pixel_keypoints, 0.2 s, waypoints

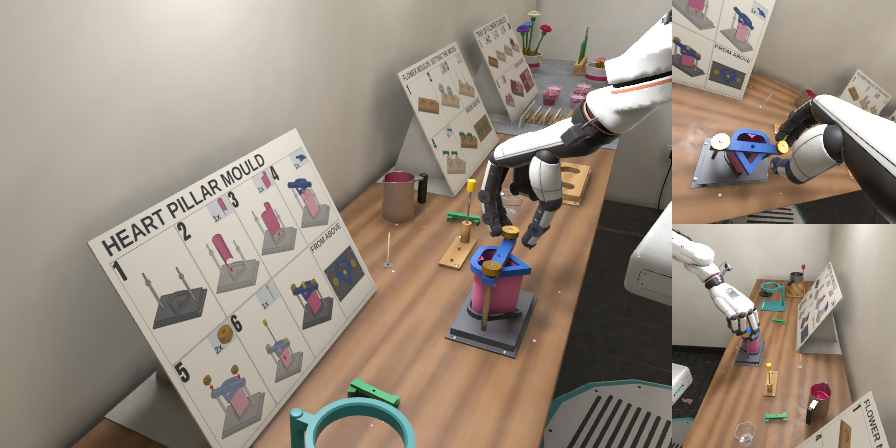R 277 8 910, 0 89 46, -60 -37 71, 32, tips 22 41 177, 34 93 178, 9 94 179, -14 57 94, -31 56 85. Base. Camera 560, 0 -89 -46

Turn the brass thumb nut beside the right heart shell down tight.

R692395505693513506668496503t500501500i500499500m500493498r500500500l500500499 B500500500
